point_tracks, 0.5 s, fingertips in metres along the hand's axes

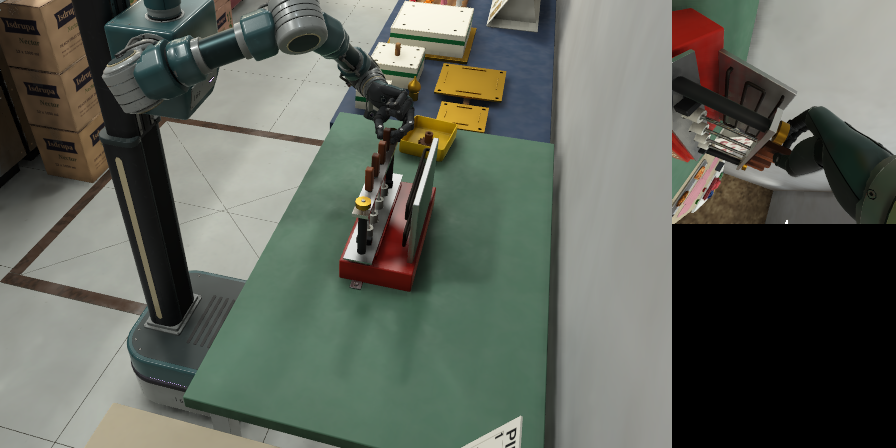R 110 -187 1312, -27 73 -63, 96 13 -25, 11, tips 15 33 125, 24 58 126, 6 59 125, -10 43 56, -22 42 51. Base. Camera 918, 1 -76 -65
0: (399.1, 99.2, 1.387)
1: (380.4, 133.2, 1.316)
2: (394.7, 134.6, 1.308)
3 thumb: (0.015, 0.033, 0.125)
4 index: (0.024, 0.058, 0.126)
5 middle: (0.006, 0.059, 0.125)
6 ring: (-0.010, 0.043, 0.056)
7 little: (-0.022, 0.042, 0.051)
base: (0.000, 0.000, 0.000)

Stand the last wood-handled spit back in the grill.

0: (399.2, 99.6, 1.387)
1: (378.9, 133.4, 1.317)
2: (396.4, 135.2, 1.307)
3 thumb: (0.016, 0.029, 0.125)
4 index: (0.024, 0.062, 0.126)
5 middle: (0.006, 0.064, 0.125)
6 ring: (-0.010, 0.042, 0.056)
7 little: (-0.021, 0.041, 0.051)
